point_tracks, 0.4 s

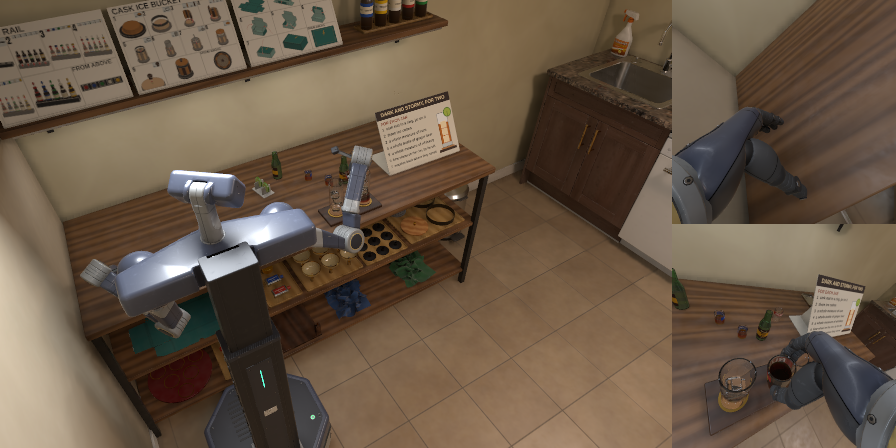R 65 -195 1890, -20 63 75, 26 -70 66, 35, tips 15 21 124, 23 71 125, 6 70 125, -10 42 56, -22 41 51. L -770 230 1672, 6 73 68, 45 59 -67, 96, tips 15 12 123, 21 -106 124, 4 -106 125, -13 -107 122, -28 -104 102. Base. Camera 1328, -3 -74 -67
0: (358.2, 152.8, 1.801)
1: (349.4, 179.2, 1.872)
2: (352.6, 170.6, 1.908)
3: (0.015, 0.021, 0.124)
4: (0.023, 0.071, 0.125)
5: (0.006, 0.070, 0.125)
6: (-0.010, 0.042, 0.056)
7: (-0.022, 0.041, 0.051)
10: (106.7, 264.9, 1.590)
11: (122.4, 298.5, 1.634)
12: (117.8, 276.4, 1.711)
13: (0.015, 0.012, 0.123)
14: (0.021, -0.106, 0.124)
15: (0.004, -0.106, 0.125)
16: (-0.013, -0.107, 0.122)
17: (-0.028, -0.104, 0.102)
base: (0.000, 0.000, 0.000)

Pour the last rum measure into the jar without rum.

0: (343.7, 151.5, 1.799)
1: (344.8, 177.6, 1.877)
2: (346.8, 170.9, 1.902)
3: (0.017, 0.045, 0.118)
4: (0.023, 0.059, 0.122)
5: (0.006, 0.058, 0.121)
6: (-0.011, 0.043, 0.056)
7: (-0.021, 0.041, 0.051)
10: (106.8, 264.9, 1.590)
11: (122.4, 298.5, 1.633)
12: (117.9, 276.4, 1.711)
